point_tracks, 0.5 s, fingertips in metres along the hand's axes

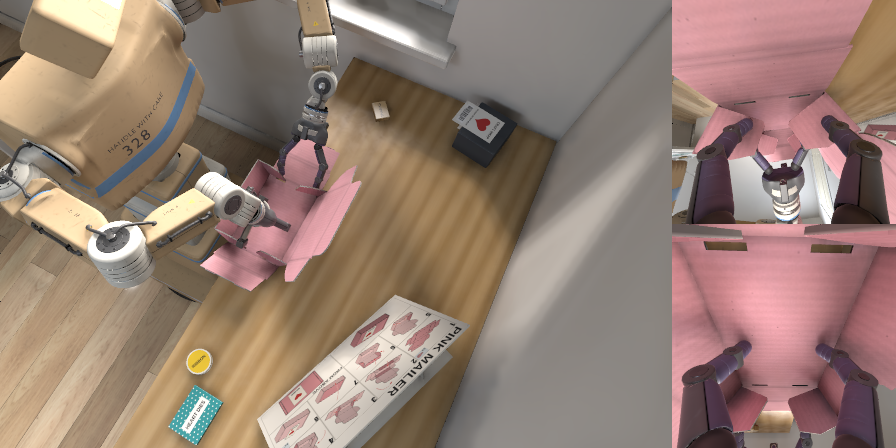R -166 -15 1218, 12 9 99, -89 -44 15, 75, tips 0 -46 146, 0 46 147. L -95 -122 1229, -28 88 39, 89 39 -24, 82, tips 0 53 149, 0 -46 150. Base. Camera 1152, 1 -36 -93
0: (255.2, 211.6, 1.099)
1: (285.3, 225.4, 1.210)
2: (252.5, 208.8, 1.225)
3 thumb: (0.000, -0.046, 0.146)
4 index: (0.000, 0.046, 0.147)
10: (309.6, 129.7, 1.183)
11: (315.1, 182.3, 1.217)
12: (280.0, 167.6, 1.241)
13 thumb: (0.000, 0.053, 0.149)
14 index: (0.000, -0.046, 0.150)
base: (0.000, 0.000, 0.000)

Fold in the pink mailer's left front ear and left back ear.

0: (255.1, 213.2, 1.110)
1: (286.9, 228.0, 1.220)
2: (251.4, 210.0, 1.237)
3 thumb: (0.000, -0.050, 0.146)
4 index: (0.000, 0.051, 0.148)
10: (312.8, 125.6, 1.174)
11: (313.9, 174.9, 1.227)
12: (287.3, 162.9, 1.241)
13 thumb: (0.000, 0.042, 0.147)
14 index: (0.000, -0.036, 0.147)
